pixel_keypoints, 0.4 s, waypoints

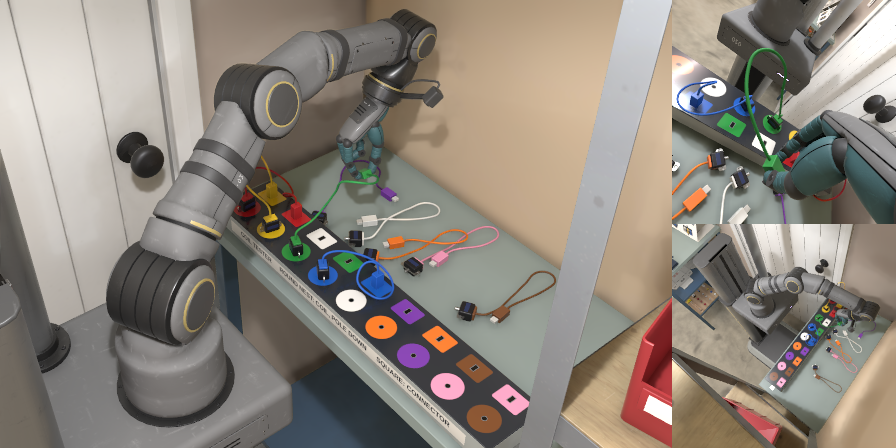R 43 -83 1388, 13 79 60, -89 36 -28, 4, tips 13 27 104, 13 50 105, 6 37 55. Base. Camera 1838, 1 -76 -65

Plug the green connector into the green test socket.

R499347485524455464514462464t501509498i501492497m500501498 B500500500
